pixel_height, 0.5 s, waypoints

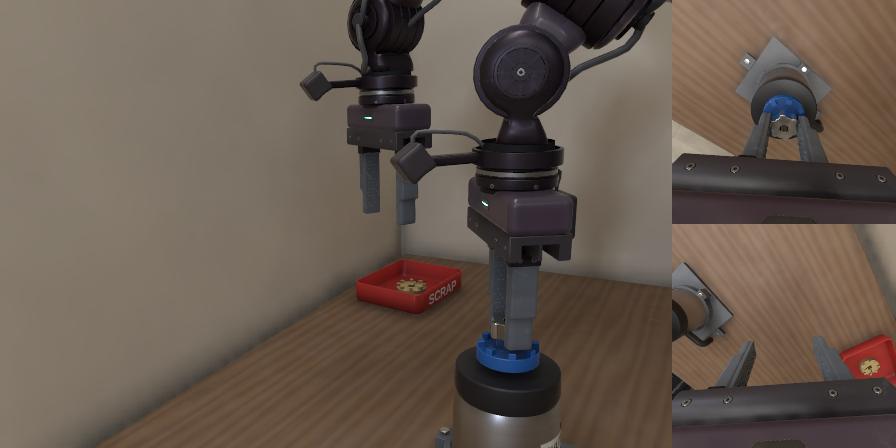R 57 139 662, 0 100 0, -46 0 89, 66. L 142 200 454, 0 100 0, -5 0 100, 29. Base. Camera 358, -1 23 97, 100 3 0

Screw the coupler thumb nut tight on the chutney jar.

R387207219 L508323158500502500520 B500500500
